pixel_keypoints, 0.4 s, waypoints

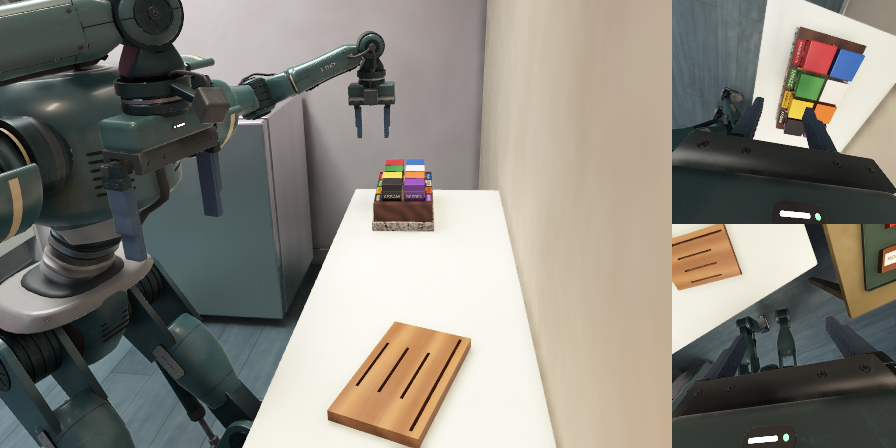R -166 1 606, 5 92 39, -45 37 -82, 110. L 92 -227 1444, 6 92 39, 99 0 -15, 55. Base. Camera 557, -5 -92 -39

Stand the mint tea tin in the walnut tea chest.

R322329500 L525280495542353495512354494 B500500500
